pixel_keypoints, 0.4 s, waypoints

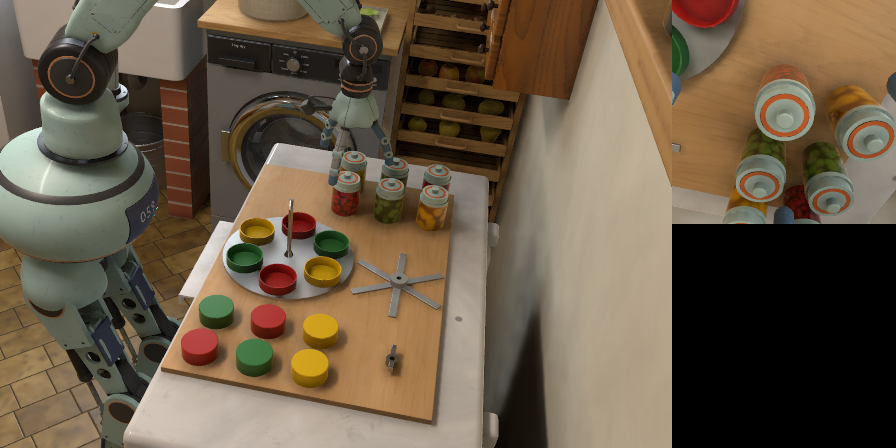R 26 -129 1462, -8 81 59, 39 -52 76, 142, tips 0 -82 147, 71 41 146, -71 41 147. Base. Camera 885, 8 -81 -59

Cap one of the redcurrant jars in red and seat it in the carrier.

R513340470489446479524401465t500515500i486492500m513492500 B500500500
